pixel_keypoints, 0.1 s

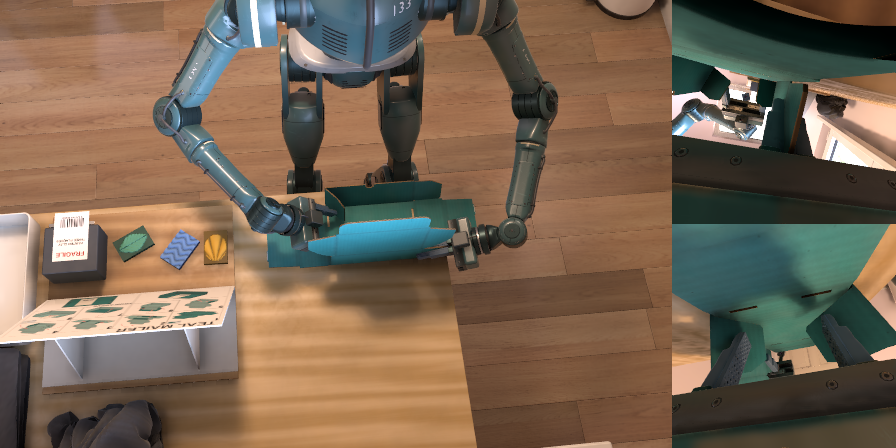R -6 16 1628, 69 17 70, -13 -93 35, 79. L 197 67 1616, -94 22 25, 13 93 -34, 3. Base. Camera 2323, 2 -36 -93

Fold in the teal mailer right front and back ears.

R462496504503550500496471507 L636525500584547501583537499 B500500500
